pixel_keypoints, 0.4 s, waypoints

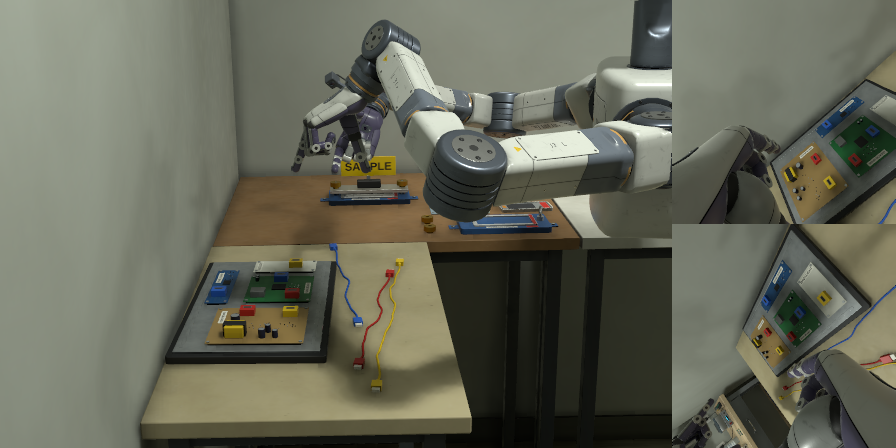R 22 -156 1837, -8 18 -98, -40 90 19, 72, tips 15 -12 123, 16 105 124, 6 43 75, -10 40 66, -21 39 60. L -10 -97 1596, 3 95 30, 99 2 -15, 72, tips 15 12 123, 16 -105 124, 6 -43 74, -10 -40 67, -21 -39 60. Base. Camera 678, -3 -95 -30

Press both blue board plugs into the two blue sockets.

R516425483471379512481438485t500500500i500500500m500500500r500500500l501500499 L491305500519412500468412500t500500500i500500500m500500500r500500500l499500501 B499500500
